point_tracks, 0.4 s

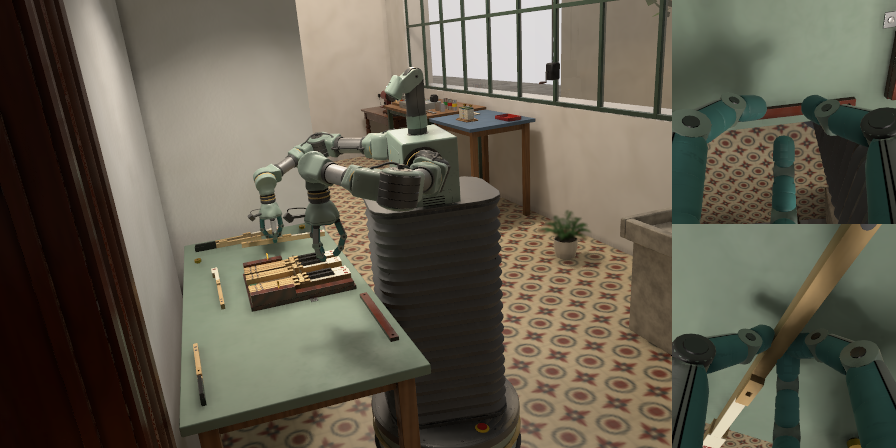R -241 57 2182, 12 94 31, -26 -27 93, 5, tips 0 -16 145, 5 6 142, -4 6 142. L -26 78 1529, 12 94 31, -58 -19 79, 31, tips 0 24 147, 20 -12 147, -21 -12 147. Base. Camera 771, -12 -94 -31
0: (268.6, 208.3, 2.145)
1: (273.9, 238.5, 2.170)
2: (272.9, 236.5, 2.194)
3: (0.000, -0.016, 0.145)
4: (0.005, 0.006, 0.142)
5: (-0.004, 0.006, 0.142)
10: (320.1, 210.0, 1.492)
11: (320.4, 249.5, 1.550)
12: (331.1, 253.8, 1.509)
13: (0.000, 0.024, 0.147)
14: (0.020, -0.012, 0.147)
15: (-0.021, -0.012, 0.147)
base: (0.000, 0.000, 0.000)

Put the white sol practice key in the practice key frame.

0: (267.8, 196.8, 2.072)
1: (273.5, 228.7, 2.091)
2: (271.9, 225.8, 2.127)
3: (0.000, 0.009, 0.129)
4: (-0.018, -0.011, 0.121)
5: (0.018, -0.011, 0.121)
10: (320.3, 210.0, 1.491)
11: (320.5, 249.4, 1.549)
12: (331.2, 253.7, 1.509)
15: (-0.020, -0.012, 0.147)
